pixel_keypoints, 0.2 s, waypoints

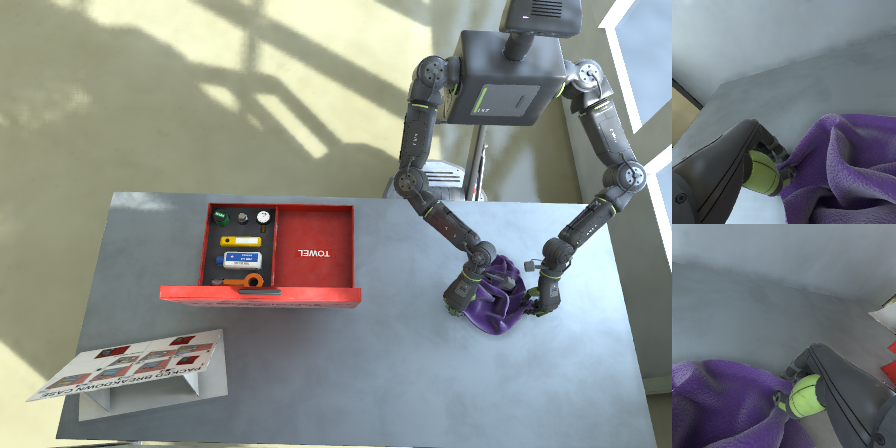R 389 268 1460, 15 53 84, -66 68 -31, 1, tips 15 35 124, 16 59 126, 7 43 74, -10 40 66, -21 39 59. L 594 262 1469, -32 46 83, -30 -88 37, 1, tips 17 -34 123, 16 -56 126, 7 -44 74, -10 -40 66, -21 -39 60. Base. Camera 2278, 2 -40 -92

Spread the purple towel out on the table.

R626604497624624496622629498t500503500i501492500m500500500r500500500l500500500 L715604496687619495689625498t498499501i501507499m500500500r500500501l501500500 B500500500
